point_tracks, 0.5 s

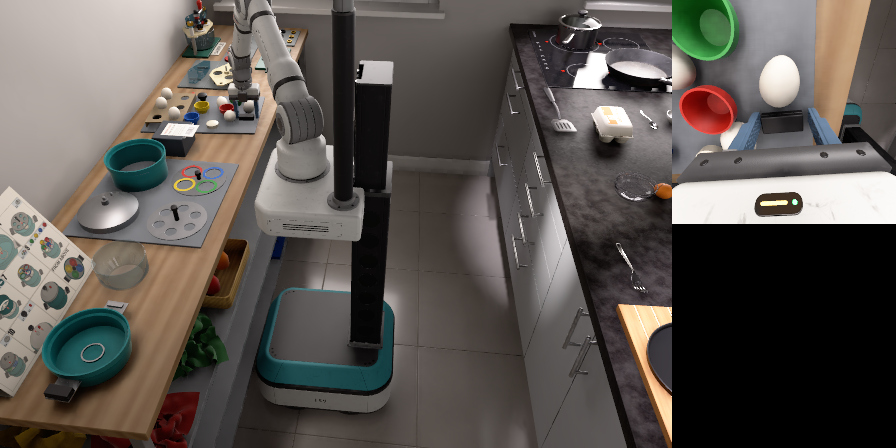R -340 -419 2134, 2 76 66, 100 1 -4, 64. Base. Camera 1106, -1 -75 -66
0: (242.4, 84.9, 2.056)
1: (235.5, 113.6, 2.136)
2: (257.2, 113.7, 2.132)
base: (0.000, 0.000, 0.000)

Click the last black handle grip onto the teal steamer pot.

0: (242.5, 85.1, 2.056)
1: (237.9, 113.8, 2.136)
2: (254.9, 113.9, 2.133)
